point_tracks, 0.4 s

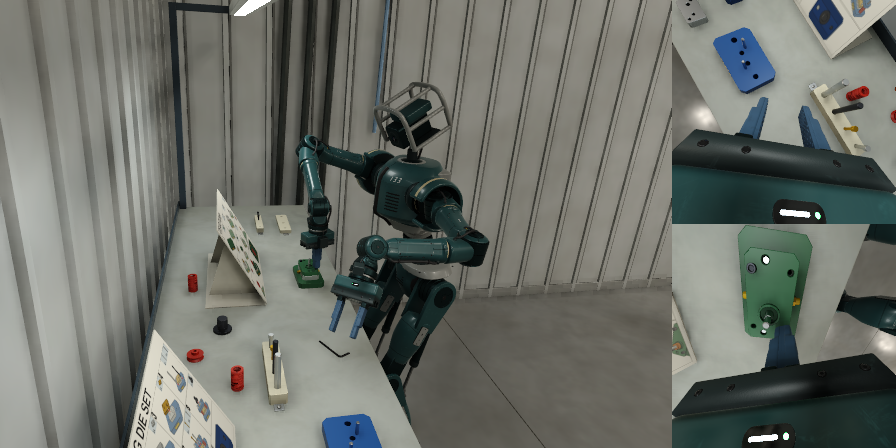R -68 140 1746, -5 94 34, 83 -15 53, 0. L 18 248 1165, -34 90 -26, -88 -20 44, 44. Base. Camera 817, 6 -94 -35
0: (316.8, 231.1, 1.705)
1: (313.0, 263.6, 1.740)
2: (317.9, 262.5, 1.751)
10: (359.3, 280.9, 1.197)
11: (330.7, 325.0, 1.179)
12: (354.9, 332.9, 1.151)
base: (0.000, 0.000, 0.000)

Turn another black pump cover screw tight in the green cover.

0: (316.5, 230.4, 1.704)
1: (313.6, 263.2, 1.738)
2: (316.9, 261.3, 1.753)
10: (359.0, 281.2, 1.197)
11: (330.4, 325.2, 1.179)
12: (354.6, 333.2, 1.151)
